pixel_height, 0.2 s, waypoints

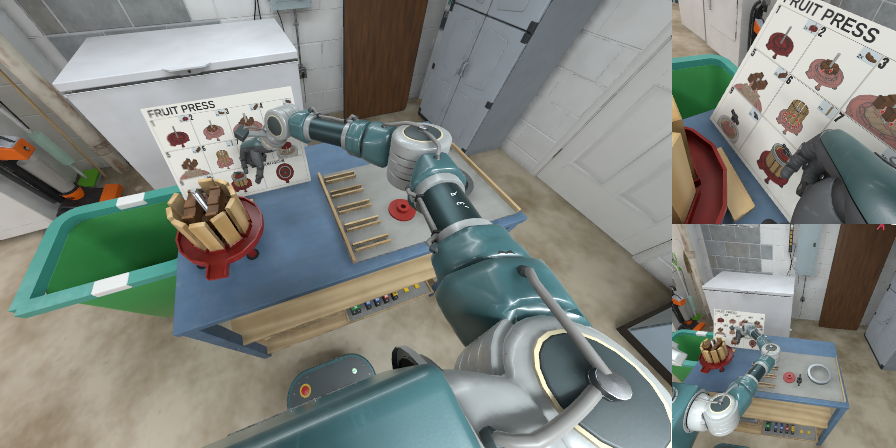R -256 475 511, -25 93 -26, -73 -1 68, 28, tips 15 17 124, 15 77 126, 6 43 74, -10 40 66, -21 39 59. Base. Head -18 55. Camera 591, 0 82 57, 100 0 0

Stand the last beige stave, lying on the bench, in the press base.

R248177109485524517499t500500500m500500500r500500499l501499500 B500500500 E500500
